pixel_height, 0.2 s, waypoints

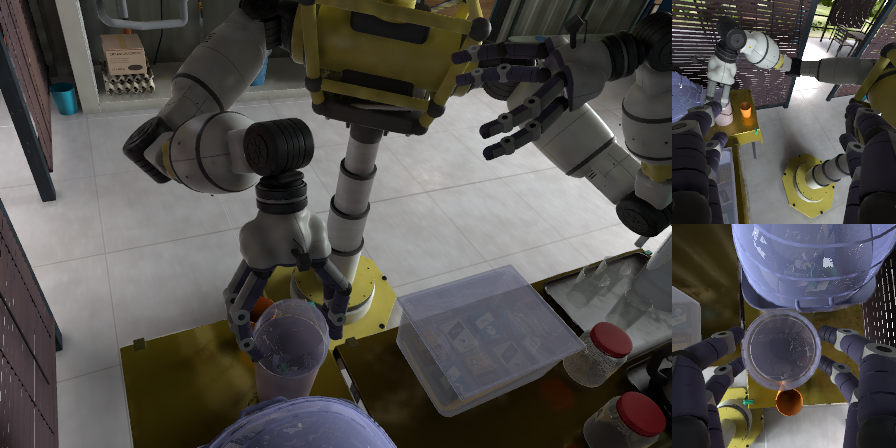R 19 712 484, 15 91 -39, -93 -1 -37, 121, tips 29 -78 235, 29 69 235, -29 72 235, -29 -81 235. L 345 394 845, -87 49 0, -8 -15 99, 202, tips 29 117 235, 29 -117 234, -29 -117 234, -29 117 235. Camera 932, 10 67 74, 99 -15 0

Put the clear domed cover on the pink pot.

R288331216500500500486t500503500i500489500m500490500r500516501 L476101538t500500500r500500500
